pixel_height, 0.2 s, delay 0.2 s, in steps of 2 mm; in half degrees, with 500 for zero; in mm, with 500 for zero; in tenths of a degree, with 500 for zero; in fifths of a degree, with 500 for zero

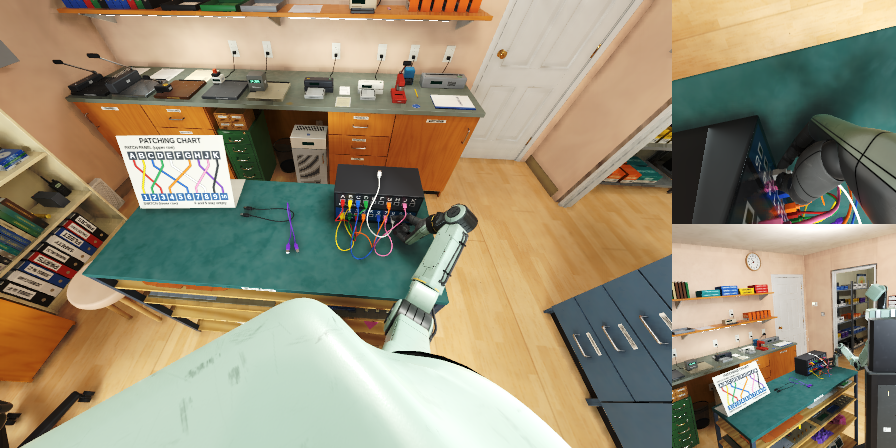R 235 689 559, -62 25 74, -4 94 -35, 0, tips 15 48 146, 21 71 150, 8 54 75, -13 51 67. Base. Head 59 52. Camera 1606, 0 79 62, 100 0 0

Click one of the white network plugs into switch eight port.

R394218459498498500500t508527488i507465484m500499501r500500500 B500500500 E500500
